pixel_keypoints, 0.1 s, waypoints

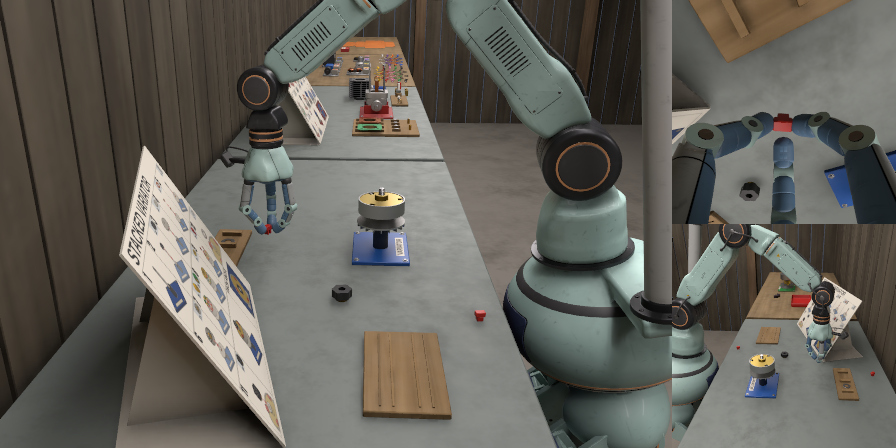R -121 1 1165, 2 94 34, 84 -20 50, 15, tips 0 -18 147, 13 8 146, -12 6 146. Base. Camera 512, 0 -93 -37

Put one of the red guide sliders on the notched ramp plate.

R463362523466460512469453521t500502500i498498500m500500500 B499499500
